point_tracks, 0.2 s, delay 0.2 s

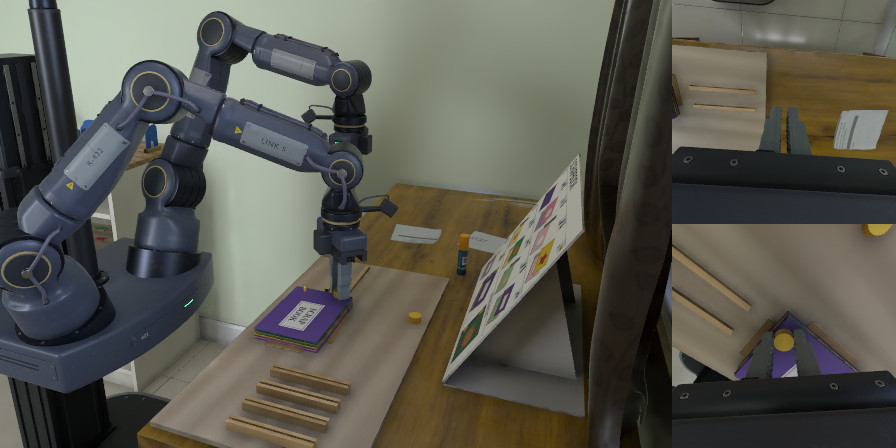R 7 114 1007, -2 94 35, 40 33 -85, 21. L 26 -76 1195, -1 94 35, 37 -32 87, 6. Base. Camera 510, 1 -94 -35
0: (340.2, 224.3, 0.965)
1: (334.1, 282.8, 1.025)
2: (343.6, 292.7, 0.990)
10: (348.3, 129.8, 1.153)
11: (349.5, 185.0, 1.206)
12: (345.2, 188.3, 1.184)
base: (0.000, 0.000, 0.000)

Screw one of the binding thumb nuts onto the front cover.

0: (340.3, 224.5, 0.965)
1: (331.5, 281.6, 1.030)
2: (346.5, 294.7, 0.984)
10: (348.3, 129.8, 1.153)
11: (349.6, 184.9, 1.207)
12: (345.0, 188.5, 1.182)
